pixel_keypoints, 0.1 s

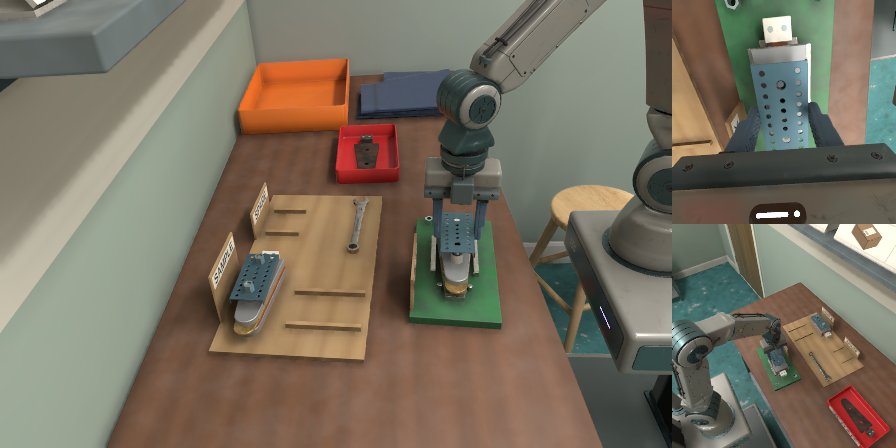R 198 9 884, 6 82 57, 98 5 -17, 52. Base. Camera 617, -7 -81 -58

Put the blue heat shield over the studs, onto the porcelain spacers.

R625419507599513506640516507 B500500500
